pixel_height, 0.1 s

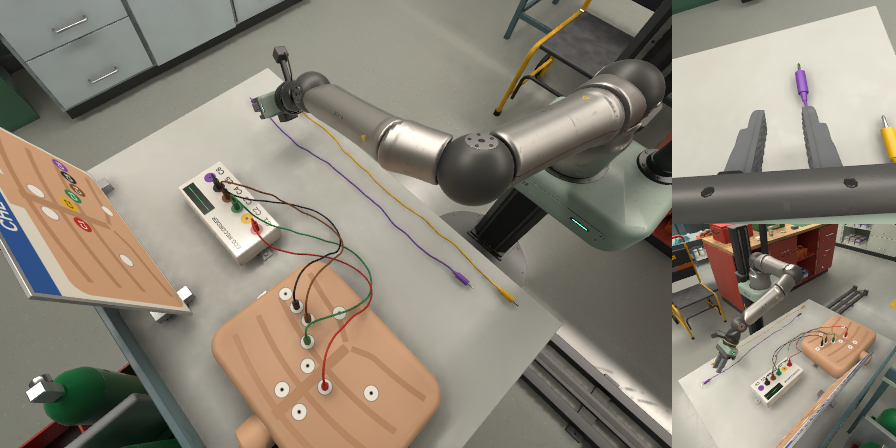R -159 677 668, -56 66 50, 76 17 63, 29. Camera 741, 2 89 45, 100 -2 0

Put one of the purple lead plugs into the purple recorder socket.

R265101053513495490500
